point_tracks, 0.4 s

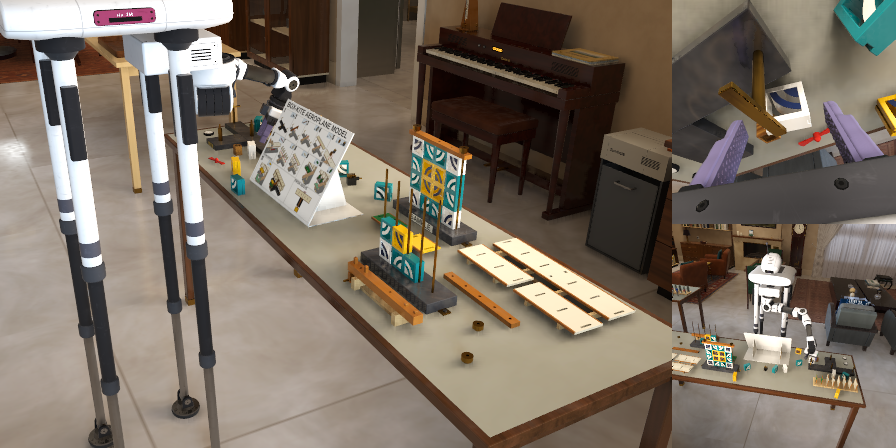R -271 -322 2559, -45 84 30, 19 42 -89, 73. Base. Camera 883, 2 -90 -43
0: (274.8, 105.8, 2.522)
1: (259.7, 131.2, 2.600)
2: (262.2, 139.0, 2.517)
base: (0.000, 0.000, 0.000)

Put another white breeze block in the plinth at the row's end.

0: (270.5, 112.8, 2.533)
1: (255.5, 138.0, 2.608)
2: (257.7, 145.6, 2.529)
